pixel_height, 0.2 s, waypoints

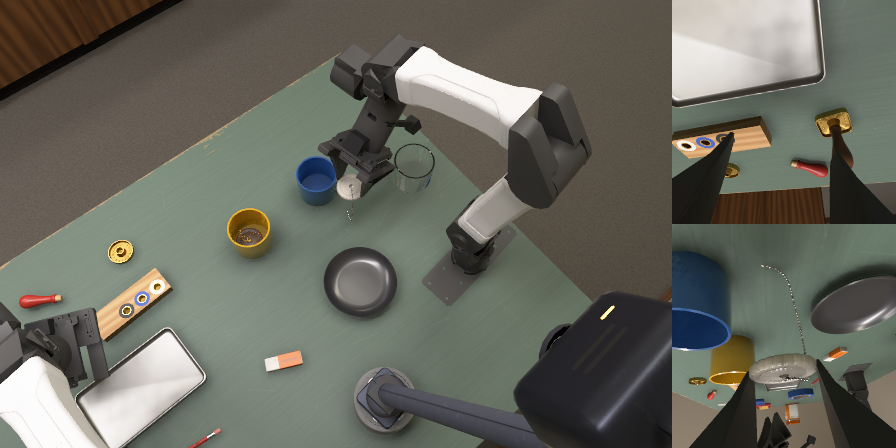R 27 888 481, -42 77 -49, 77 2 -64, 48. L -393 900 158, -16 93 33, -96 -6 -28, 75. Camera 1008, 0 91 41, 100 0 0

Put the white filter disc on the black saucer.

R354206114500490500498 L074376109
